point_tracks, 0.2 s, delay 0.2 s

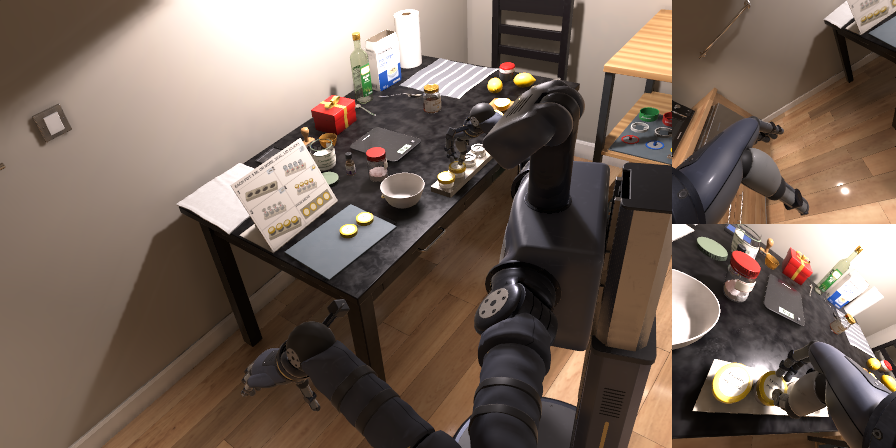R 392 -208 1878, 15 78 61, -48 -48 73, 17, tips 15 31 123, 23 63 125, 6 64 124, -10 40 65, -21 40 59. L -87 297 1026, 15 78 61, 84 23 -49, 96, tips 15 12 123, 21 -106 124, 4 -106 125, -13 -107 122, -28 -104 102. Base. Camera 1875, -15 -78 -61
0: (455.3, 126.0, 1.804)
1: (459.8, 161.0, 1.864)
2: (452.5, 156.3, 1.891)
3: (0.015, 0.031, 0.123)
4: (0.023, 0.063, 0.125)
5: (0.006, 0.064, 0.124)
6: (-0.010, 0.040, 0.065)
7: (-0.021, 0.040, 0.059)
10: (271.2, 347.5, 0.953)
11: (313.0, 403.6, 0.998)
12: (260.5, 379.4, 1.055)
13: (0.015, 0.012, 0.123)
14: (0.021, -0.106, 0.124)
15: (0.004, -0.106, 0.125)
16: (-0.013, -0.107, 0.122)
17: (-0.028, -0.104, 0.102)
base: (0.000, 0.000, 0.000)

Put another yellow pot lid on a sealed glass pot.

0: (455.3, 127.1, 1.806)
1: (460.2, 162.2, 1.864)
2: (452.1, 157.0, 1.895)
3: (0.015, 0.028, 0.124)
4: (0.023, 0.065, 0.126)
5: (0.006, 0.065, 0.126)
6: (-0.010, 0.040, 0.066)
7: (-0.021, 0.039, 0.060)
10: (271.2, 347.6, 0.953)
11: (313.0, 403.7, 0.998)
12: (260.5, 379.5, 1.055)
